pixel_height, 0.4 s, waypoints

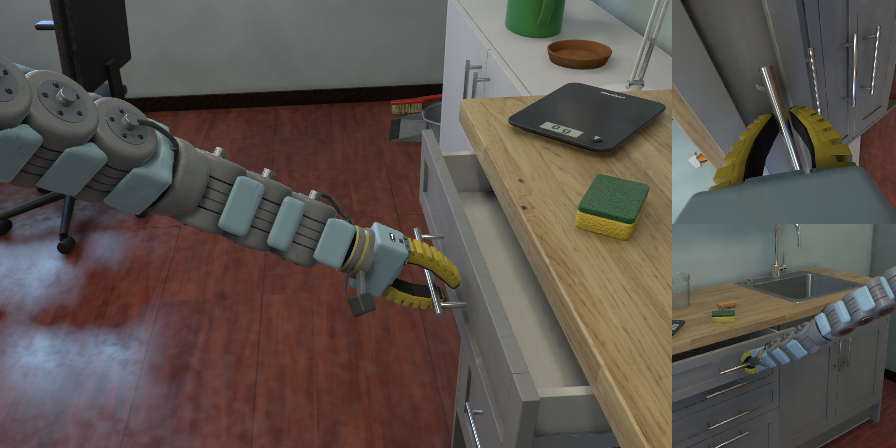R 135 575 728, 87 49 6, -49 87 -3, 18. Base. Camera 601, -2 54 84, 100 3 0

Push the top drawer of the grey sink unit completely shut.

R481284027501500500499 B500500500
